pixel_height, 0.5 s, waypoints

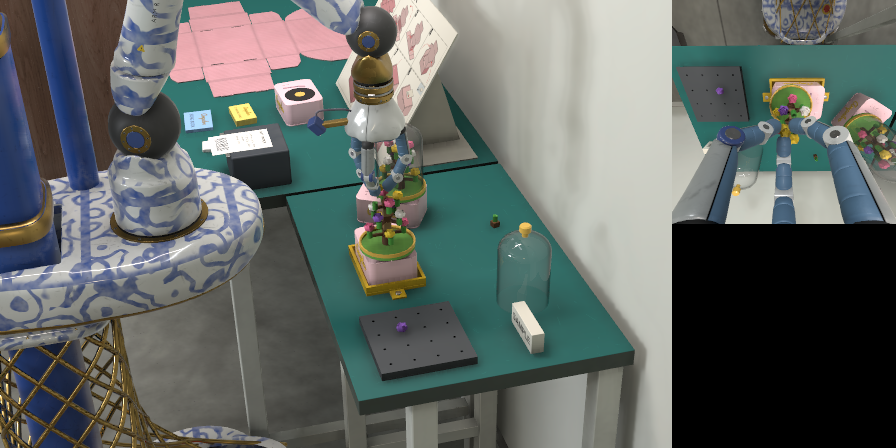R 17 867 1513, 0 100 0, 31 0 95, 12, tips 0 -12 146, 13 8 147, -13 7 147. Base. Camera 1053, -3 53 85, 100 5 0

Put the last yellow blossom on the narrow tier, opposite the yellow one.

R373183178501501500488t500504499i495497497m506498498 B500500500
